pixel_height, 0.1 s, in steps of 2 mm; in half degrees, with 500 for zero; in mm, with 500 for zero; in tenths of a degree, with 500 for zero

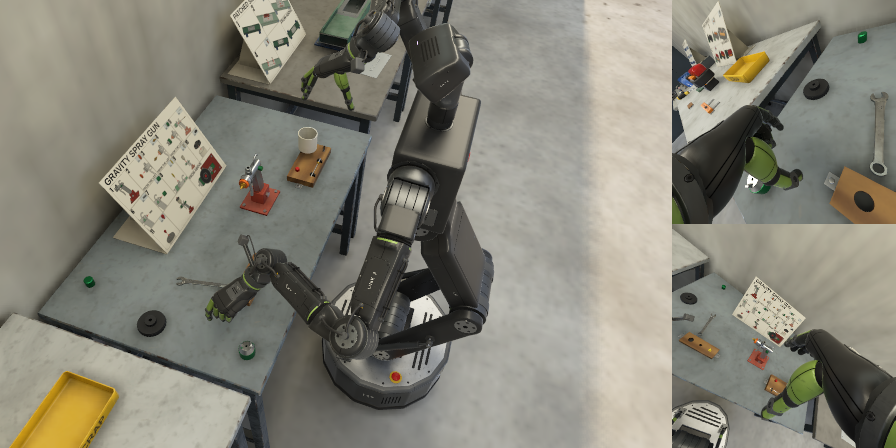R 23 744 1008, 0 100 0, -95 0 31, 96, tips 15 -12 123, 21 106 124, 4 106 125, -13 107 122, -28 104 102. L -231 1199 677, -17 98 5, 81 11 58, 48, tips 16 -4 123, 15 -91 125, 7 -44 74, -10 -40 66, -21 -39 59. Base. Camera 2042, 4 77 64, 100 -6 0

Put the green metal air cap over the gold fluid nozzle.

R327099649500500500500 L227313424498510497506t501505502i500496501m500500500r500500500l500500500
